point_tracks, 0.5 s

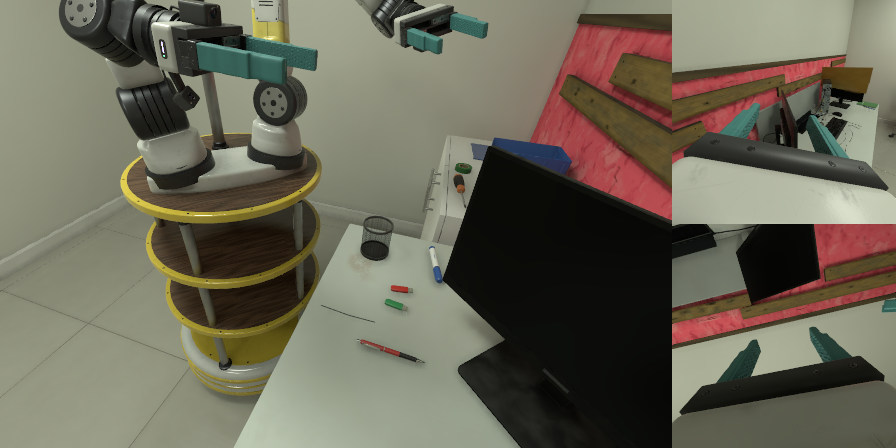R -51 -188 362, 95 27 -16, 29 -54 79, 85. L 222 -337 557, 34 63 -70, -92 38 -11, 81. Camera 571, 5 -82 -58
0: (202.0, 45.3, 0.381)
1: (271.8, 69.5, 0.320)
2: (307.9, 57.7, 0.403)
10: (421.9, 24.4, 0.641)
11: (433.2, 45.1, 0.552)
12: (481.9, 27.9, 0.563)

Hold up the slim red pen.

0: (235.6, 95.1, 0.402)
1: (313.2, 131.3, 0.370)
2: (326.6, 119.9, 0.409)
10: (430.9, 44.8, 0.626)
11: (459.2, 87.4, 0.581)
12: (476.3, 65.1, 0.553)
